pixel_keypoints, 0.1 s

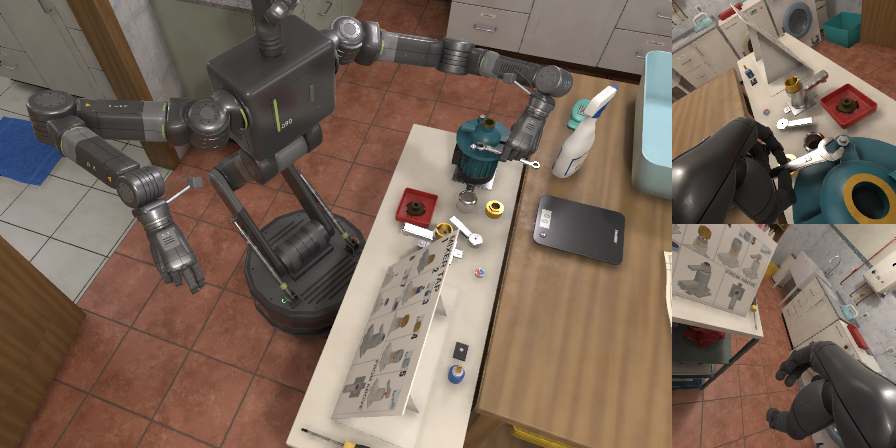R -312 116 1068, 3 69 72, 55 59 -59, 35, tips 15 22 125, 24 72 126, 6 72 125, -10 40 66, -21 39 60. L 453 -186 1338, -15 46 88, 40 -78 47, 2, tips 17 -34 106, 19 -57 109, 7 -45 63, -10 -43 56, -22 -42 51. Base. Camera 1976, -4 -57 -82

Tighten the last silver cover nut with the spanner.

R341523500350565502362592498t500499500m500499500r500500500l500500500 L685357504665395502664401505t501493496i501508495m500500500r500500500l500500500 B500500500
